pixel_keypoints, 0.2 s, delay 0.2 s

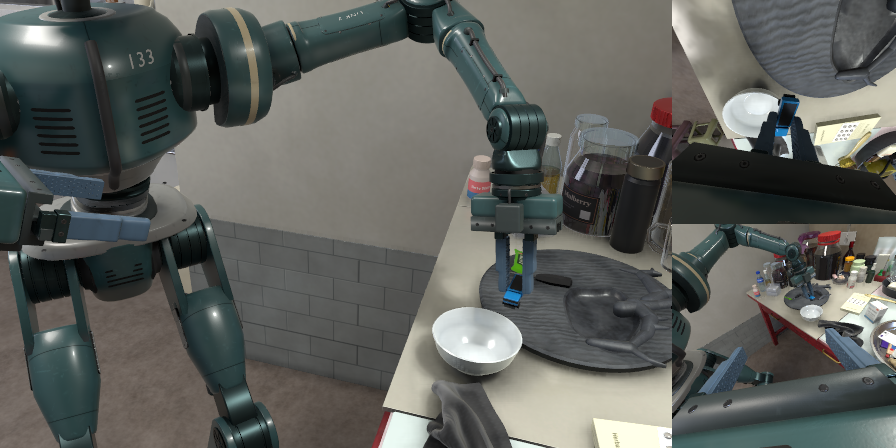R -218 -16 621, 74 8 67, 61 34 -71, 110. L 244 80 870, 4 99 16, 87 5 -50, 21. Camera 1376, 0 -88 -48

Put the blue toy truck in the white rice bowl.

R142454500 L655481476658618476638610477
